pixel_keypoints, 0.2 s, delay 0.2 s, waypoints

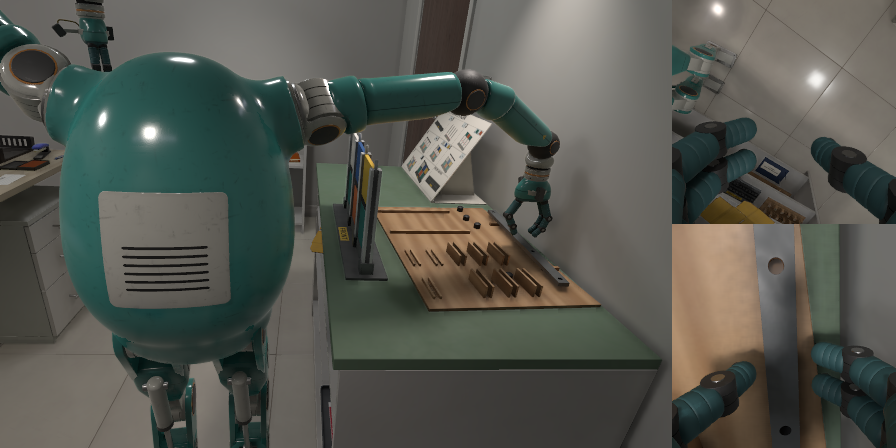R 513 16 1109, -1 91 41, 100 0 3, 36, tips 0 -27 145, 12 26 147, -12 26 147. L -592 -355 1026, -7 91 40, -58 -36 73, 35, tips 0 27 145, 12 -26 147, -12 -26 147. Base. Camera 482, 6 -91 -40

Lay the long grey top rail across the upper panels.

R694447501675509501695509501t500500500i500500500m500500500 L258211500264286503268291497t500500500i500499500m500500500
